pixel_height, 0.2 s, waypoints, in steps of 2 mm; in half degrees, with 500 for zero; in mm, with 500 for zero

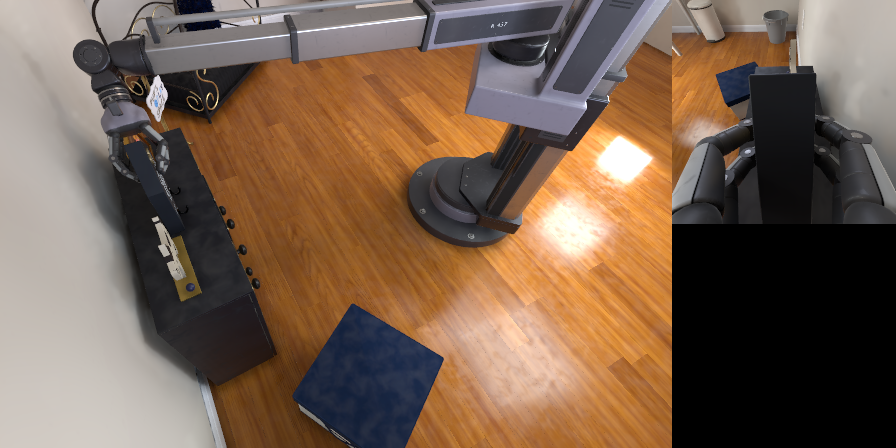R -398 589 553, 38 63 -68, -87 0 -49, 33, tips 19 -24 146, 18 26 147, -18 26 147, -18 -23 147. Camera 1225, 2 82 58, 100 -3 0

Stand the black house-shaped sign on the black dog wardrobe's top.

R148171318500500501541t500477500i500522500m500522500r500476500
